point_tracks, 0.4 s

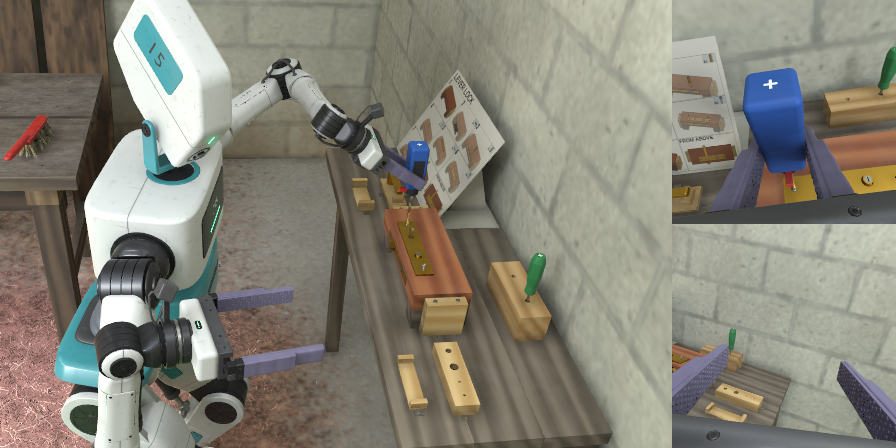R -54 147 1097, 93 -10 37, 36 52 -78, 128. L 184 -106 1688, 77 43 47, 16 59 -80, 42. Base. Camera 1944, 7 -81 -58
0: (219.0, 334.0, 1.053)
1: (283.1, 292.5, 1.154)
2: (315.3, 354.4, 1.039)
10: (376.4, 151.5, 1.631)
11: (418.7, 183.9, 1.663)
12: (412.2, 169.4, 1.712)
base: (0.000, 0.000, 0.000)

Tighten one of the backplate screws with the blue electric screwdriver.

0: (219.6, 334.0, 1.053)
1: (283.7, 292.6, 1.154)
2: (315.9, 354.5, 1.039)
10: (377.5, 146.8, 1.620)
11: (417.6, 174.6, 1.669)
12: (415.2, 169.7, 1.686)
